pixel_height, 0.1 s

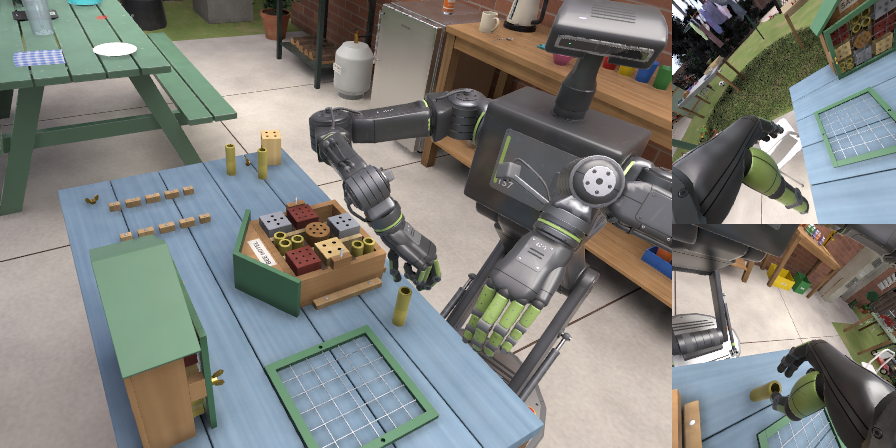R 196 651 706, 0 100 -1, 96 0 -26, 30, tips 15 25 123, 23 71 125, 6 71 124, -10 40 65, -21 39 59. L 268 504 478, 0 100 0, 72 0 69, 96, tips 15 12 123, 21 -106 124, 4 -106 125, -13 -107 122, -28 -104 102. Base. Camera 771, 5 60 80, 100 -8 0

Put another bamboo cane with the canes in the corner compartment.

R408278120500500500505t500495501i501502501m500502501r500501500l500500501 L495316267500500500500 B500500500
